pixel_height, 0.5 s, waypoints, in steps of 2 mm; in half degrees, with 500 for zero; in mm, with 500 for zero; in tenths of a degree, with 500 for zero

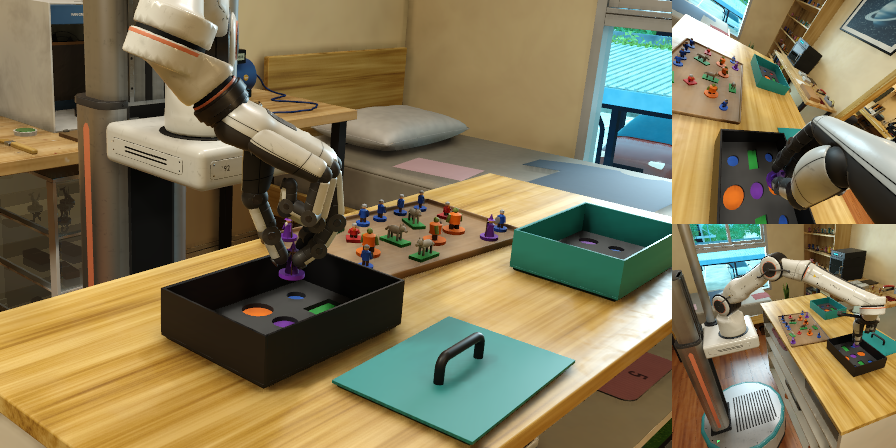R -34 349 974, 5 100 0, 98 -5 17, 4, tips 22 52 176, 34 78 179, 9 77 178, -14 60 80, -31 59 73. Base. Camera 1314, 2 31 95, 100 -6 0

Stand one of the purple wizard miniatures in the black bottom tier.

R285286457501500501496t500506498i499496498m500498499r500500500l501500500 B500500500
